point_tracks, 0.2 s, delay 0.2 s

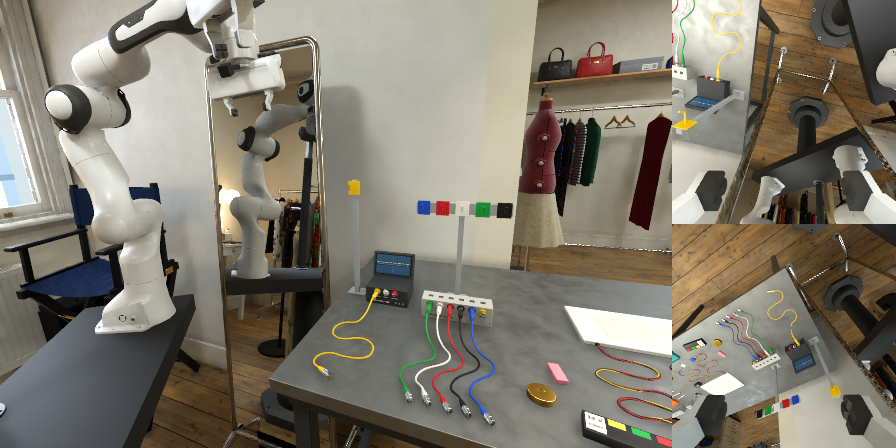R -141 -243 409, 10 91 40, -60 -26 75, 80. L -225 -301 796, 11 99 13, -97 8 23, 80. Camera 1264, -4 -97 -24
0: (205.9, -74.1, 0.362)
1: (244.0, 34.6, 0.372)
2: (218.2, 48.4, 0.447)
10: (241.9, 59.1, 0.780)
11: (231.7, 110.8, 0.807)
12: (266.5, 104.4, 0.784)

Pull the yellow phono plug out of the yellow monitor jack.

0: (233.0, -15.9, 0.397)
1: (257.7, 83.9, 0.427)
2: (252.3, 85.1, 0.470)
10: (241.8, 59.1, 0.780)
11: (231.7, 110.8, 0.807)
12: (266.5, 104.4, 0.784)
